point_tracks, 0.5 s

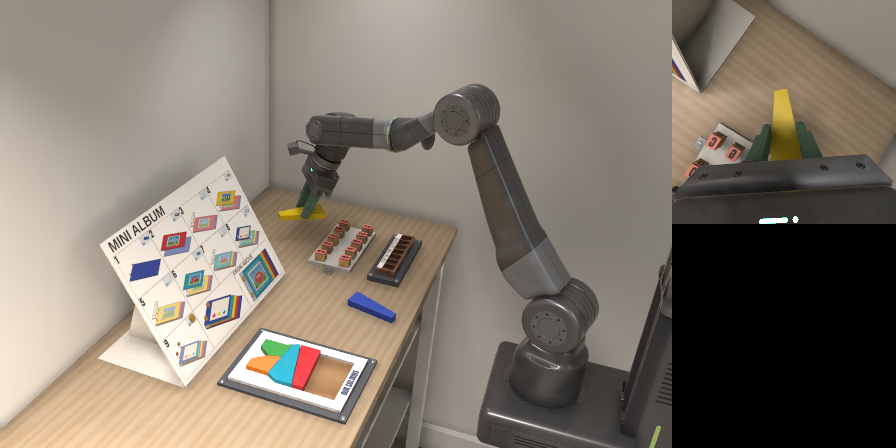R -79 -38 1760, -40 81 43, -28 -56 78, 35. Base. Camera 906, 5 -87 -48
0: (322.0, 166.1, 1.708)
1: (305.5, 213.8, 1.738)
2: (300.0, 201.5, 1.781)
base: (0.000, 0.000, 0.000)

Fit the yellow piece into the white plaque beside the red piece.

0: (332.3, 188.6, 1.596)
1: (315.7, 238.0, 1.634)
2: (307.6, 226.0, 1.665)
